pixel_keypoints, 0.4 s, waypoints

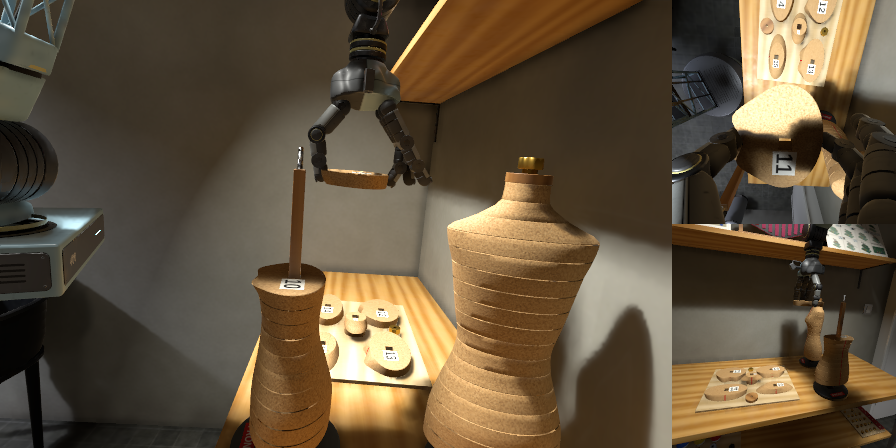R 38 -89 615, -7 98 17, 100 6 4, 96, tips 0 -63 176, 30 95 176, 0 56 178, -30 106 172. Camera 449, 7 -98 -17

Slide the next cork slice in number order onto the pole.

R503231366463354369530362371t500528499i500501500m500457492r500502498
